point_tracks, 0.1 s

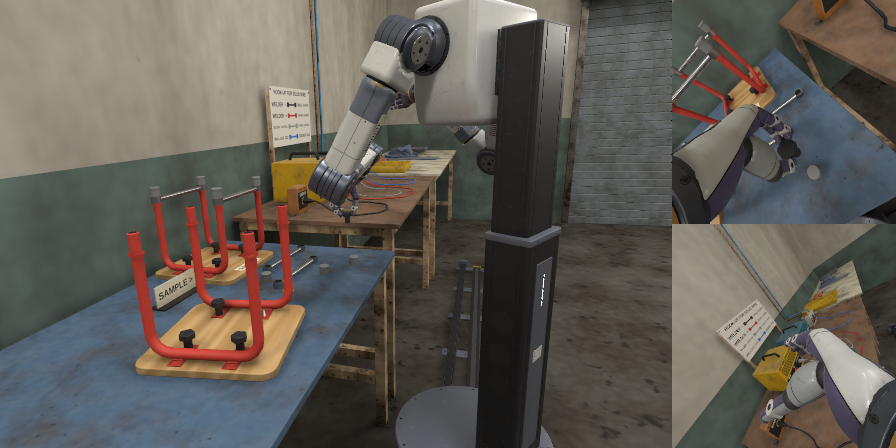R 173 -472 1562, -89 19 41, 33 -35 88, 96, tips 15 -12 123, 21 106 124, 4 106 125, -13 107 122, -28 104 102. L 36 -40 1375, 11 96 24, 90 0 -44, 25, tips 14 -25 124, 24 -66 125, 6 -66 125, -10 -43 56, -22 -42 50. Base. Camera 1201, -4 -97 -25
0: (410.8, 89.0, 1.512)
1: (376.6, 100.6, 1.511)
2: (383.8, 97.9, 1.612)
3: (0.015, -0.012, 0.123)
4: (0.021, 0.106, 0.124)
5: (0.004, 0.106, 0.125)
6: (-0.013, 0.107, 0.122)
7: (-0.028, 0.104, 0.102)
10: (342.0, 175.6, 1.347)
11: (352.1, 211.0, 1.365)
12: (339.8, 211.2, 1.386)
13: (0.014, -0.025, 0.124)
14: (0.024, -0.066, 0.125)
15: (0.006, -0.066, 0.125)
16: (-0.010, -0.043, 0.056)
17: (-0.022, -0.042, 0.050)
base: (0.000, 0.000, 0.000)

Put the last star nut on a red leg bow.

0: (410.8, 89.0, 1.512)
1: (376.6, 100.5, 1.511)
2: (383.8, 97.8, 1.613)
10: (333.0, 162.4, 1.310)
11: (343.3, 198.6, 1.329)
12: (335.0, 199.2, 1.344)
13: (0.016, -0.040, 0.121)
14: (0.023, -0.058, 0.123)
15: (0.006, -0.060, 0.123)
16: (-0.010, -0.044, 0.056)
17: (-0.021, -0.042, 0.050)
